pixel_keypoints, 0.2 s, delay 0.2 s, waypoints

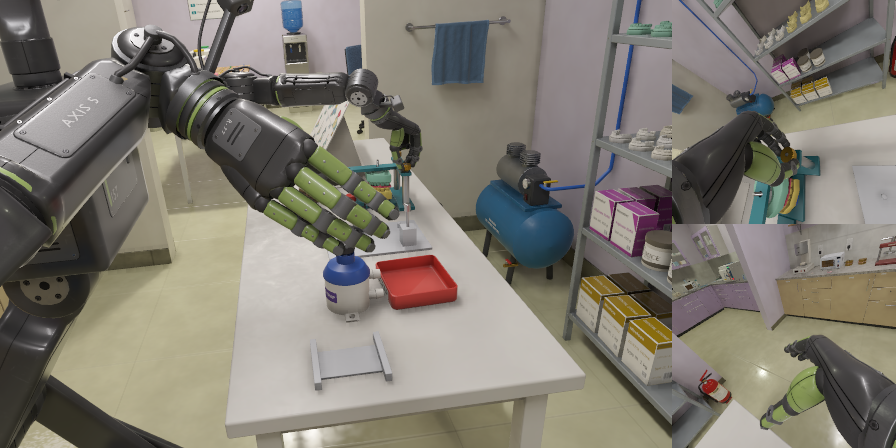R 18 -28 474, 74 45 50, 36 36 -86, 96, tips 15 -12 123, 21 106 124, 4 106 125, -13 107 122, -28 104 102. L 171 -148 1226, 9 91 40, -85 28 -45, 18, tips 21 -28 124, 19 -64 125, 1 -58 124, -9 -40 68, -21 -39 61. Base. Camera 497, -6 -91 -41

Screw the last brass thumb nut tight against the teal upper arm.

R413353499496430500546486500t500500500i500500500r500500500 L568335500564410503572407498t493486496i501511497m504504498r500500499l500500500 B500500500
